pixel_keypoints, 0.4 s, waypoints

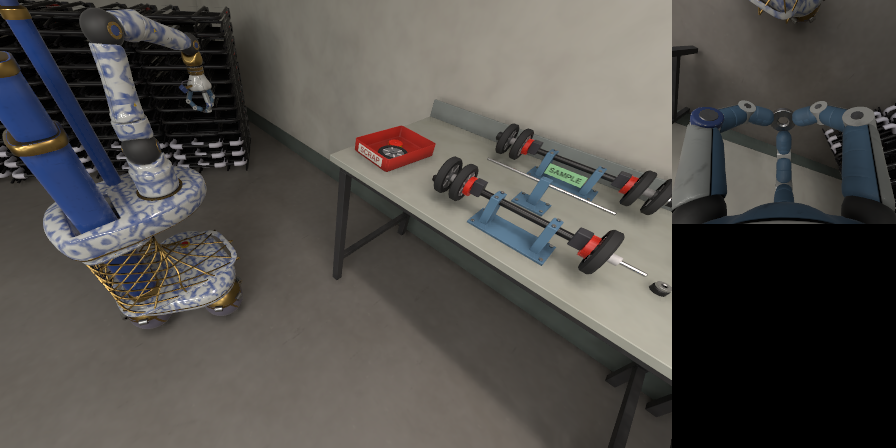R -572 -499 1233, -5 73 68, -65 -54 53, 23, tips 0 -21 132, 17 9 132, -16 9 132. Base. Camera 1357, 5 -73 -68

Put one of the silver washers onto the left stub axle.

R359271477369318482366316476t500502499i498498499m502497498 B500500500
